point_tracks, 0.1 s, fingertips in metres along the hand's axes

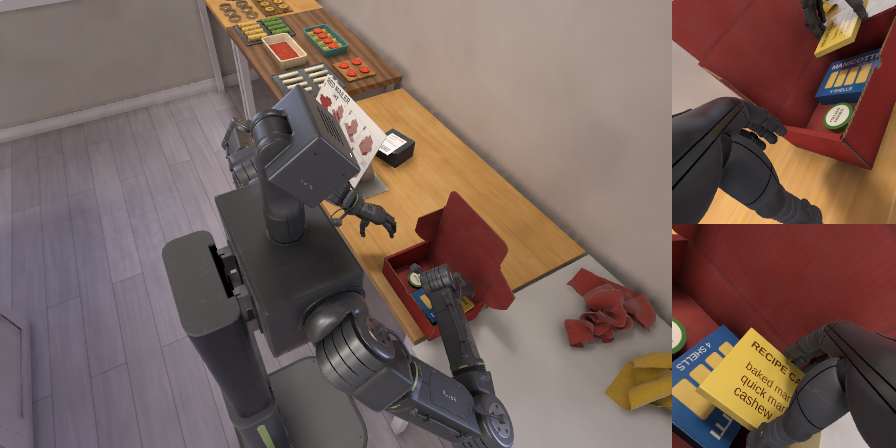R 306 193 1080, 1 64 77, 82 -44 36, 70, tips 12 -3 104, 17 81 107, 3 79 106, -11 79 102, -23 78 90. L 123 30 1189, 20 65 73, -97 2 24, 72, tips 13 3 104, 18 -81 105, 4 -82 106, -11 -82 102, -23 -81 89. Base. Camera 1884, 1 -64 -77
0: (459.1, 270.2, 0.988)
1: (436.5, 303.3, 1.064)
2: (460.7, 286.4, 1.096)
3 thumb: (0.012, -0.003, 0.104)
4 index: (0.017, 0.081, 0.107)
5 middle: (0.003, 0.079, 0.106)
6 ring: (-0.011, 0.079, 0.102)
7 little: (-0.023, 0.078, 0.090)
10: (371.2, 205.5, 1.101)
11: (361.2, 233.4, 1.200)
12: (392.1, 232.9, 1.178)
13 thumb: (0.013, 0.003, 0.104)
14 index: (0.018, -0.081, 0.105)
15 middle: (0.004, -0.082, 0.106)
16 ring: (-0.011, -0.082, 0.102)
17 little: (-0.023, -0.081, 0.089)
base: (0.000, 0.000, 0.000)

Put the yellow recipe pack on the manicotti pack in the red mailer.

0: (449.1, 265.7, 1.037)
1: (430.1, 296.1, 1.116)
2: (449.6, 282.7, 1.143)
3 thumb: (0.011, 0.014, 0.105)
4 index: (0.017, 0.077, 0.108)
5 middle: (0.004, 0.071, 0.105)
6 ring: (-0.011, 0.077, 0.103)
10: (370.9, 205.7, 1.101)
11: (360.8, 233.5, 1.201)
12: (391.9, 233.1, 1.178)
13 thumb: (0.013, 0.004, 0.104)
14 index: (0.018, -0.082, 0.106)
16 ring: (-0.011, -0.081, 0.102)
17 little: (-0.023, -0.082, 0.089)
